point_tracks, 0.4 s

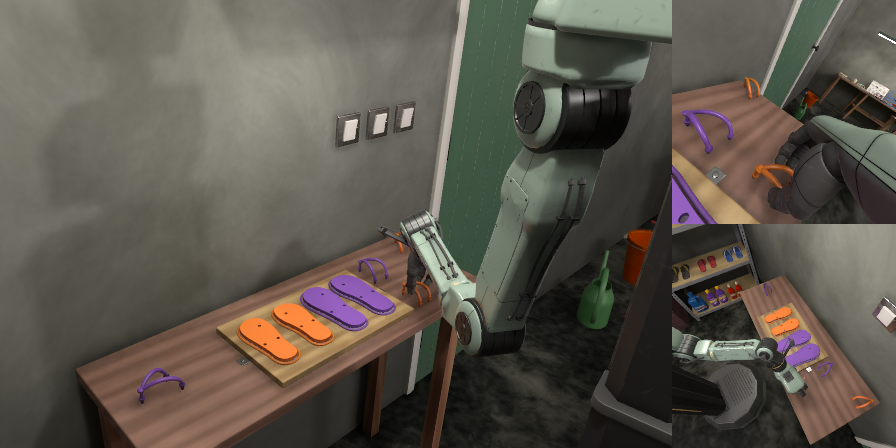R 215 158 1480, -15 84 51, 63 -32 71, 35, tips 20 28 148, 31 78 150, 8 85 149, -13 48 76. Camera 1616, 5 -90 -43
0: (427.3, 245.3, 1.418)
1: (411.2, 287.1, 1.460)
2: (422.2, 278.7, 1.499)
3: (0.020, 0.028, 0.148)
4: (0.031, 0.078, 0.150)
5: (0.008, 0.085, 0.149)
6: (-0.013, 0.048, 0.076)

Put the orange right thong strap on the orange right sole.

0: (428.6, 236.1, 1.407)
1: (414.0, 277.3, 1.454)
2: (421.8, 271.5, 1.482)
3: (0.021, 0.041, 0.146)
4: (0.030, 0.071, 0.148)
5: (0.008, 0.079, 0.148)
6: (-0.013, 0.049, 0.071)
